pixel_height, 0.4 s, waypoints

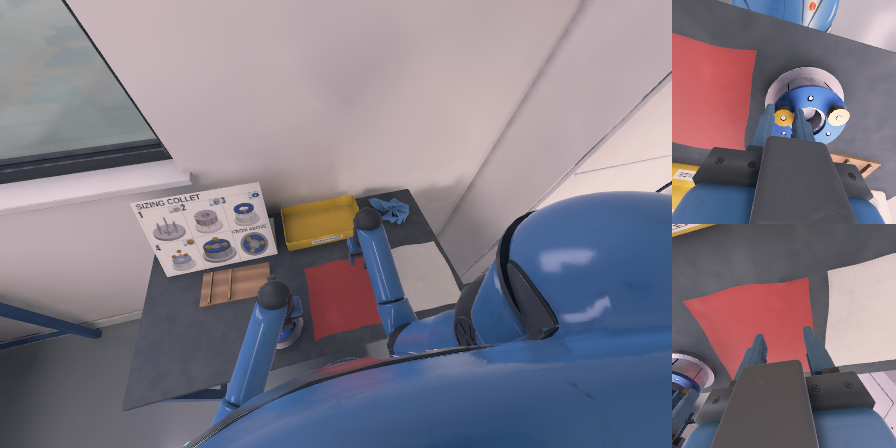R 86 759 396, -1 100 0, 97 1 24, 54. L -144 792 199, 1 100 1, -96 1 -28, 27. Base. Camera 876, 0 81 58, 100 0 0

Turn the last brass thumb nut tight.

R359258117 L289319084500500500517 B500500500
